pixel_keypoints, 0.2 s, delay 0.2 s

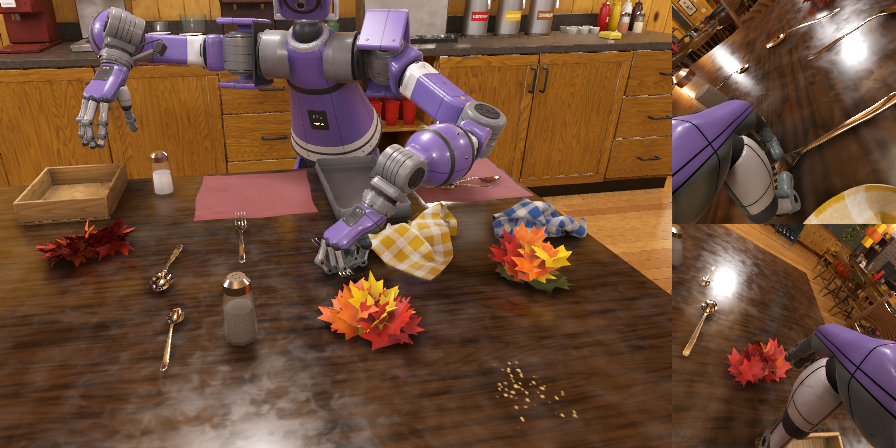R -455 -186 1084, 0 90 44, -26 42 -87, 96, tips 15 -12 123, 21 106 124, 4 106 125, -13 107 122. L 15 92 976, 0 90 44, 90 -19 39, 8, tips 18 -30 106, 18 -63 107, 6 -45 63, -10 -43 56. Base. Camera 1258, 0 -90 -44

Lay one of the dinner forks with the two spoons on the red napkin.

R270277500 L507474494511560493502564496t500498499i501505499m500501503r500501502 B500500500
